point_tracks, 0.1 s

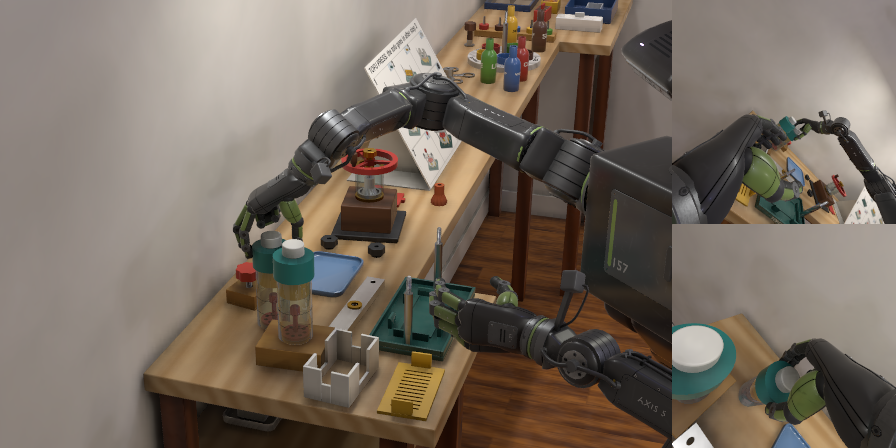R -107 41 1871, 1 91 42, -100 1 0, 60, tips 16 9 125, 24 84 126, 7 84 125, -10 43 56, -22 42 51. L 189 88 1595, -17 -41 89, 99 -8 15, 66, tips 15 -6 124, 21 -87 125, 4 -87 125, -12 -88 121, -27 -90 109. Base. Camera 978, -1 -90 -43
0: (268.5, 180.9, 1.821)
1: (294.6, 247.2, 1.871)
2: (246.8, 247.5, 1.871)
3: (0.016, 0.009, 0.125)
4: (0.024, 0.084, 0.126)
5: (0.007, 0.084, 0.125)
6: (-0.010, 0.043, 0.056)
7: (-0.022, 0.042, 0.051)
10: (492.7, 326.5, 1.488)
11: (496.6, 282.0, 1.601)
12: (438.3, 287.6, 1.589)
13: (0.015, -0.006, 0.124)
14: (0.021, -0.087, 0.125)
15: (0.004, -0.087, 0.125)
16: (-0.012, -0.088, 0.121)
17: (-0.027, -0.090, 0.109)
base: (0.000, 0.000, 0.000)

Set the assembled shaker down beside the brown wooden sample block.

0: (268.6, 181.5, 1.822)
1: (298.3, 247.7, 1.872)
2: (243.4, 248.1, 1.872)
3: (0.015, 0.000, 0.124)
4: (0.024, 0.094, 0.126)
5: (0.007, 0.094, 0.125)
6: (-0.010, 0.043, 0.057)
7: (-0.021, 0.041, 0.052)
10: (492.5, 326.6, 1.488)
11: (496.3, 282.1, 1.602)
12: (438.3, 287.6, 1.589)
